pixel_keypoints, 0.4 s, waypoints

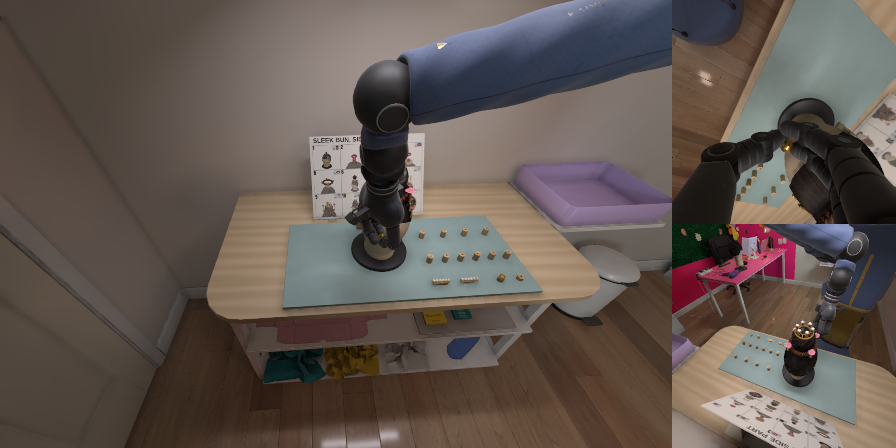R 108 33 648, 12 58 81, -51 -67 55, 0, tips 0 -11 176, 15 4 176, -15 18 179. Base. Camera 657, 0 -75 -66

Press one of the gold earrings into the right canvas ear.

R481470654502509625499502626t500506498i500499500m500490497 B500500500
